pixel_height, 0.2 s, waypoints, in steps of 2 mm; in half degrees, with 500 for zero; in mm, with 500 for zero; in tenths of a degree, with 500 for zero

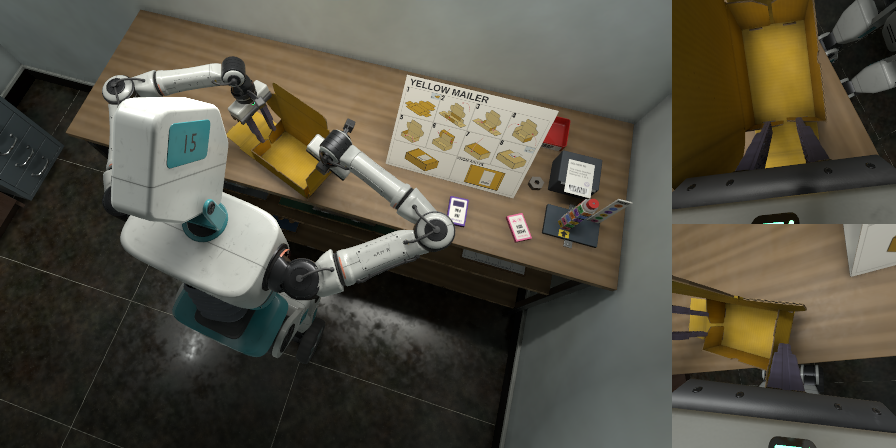R -73 1103 566, -16 95 26, 77 29 -58, 0. L -271 1157 729, 15 98 -12, -62 0 -78, 44. Base. Camera 2035, -4 94 33, 100 4 0

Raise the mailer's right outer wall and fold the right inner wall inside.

R324168466500500500500 L265134435499501501501 B500500500
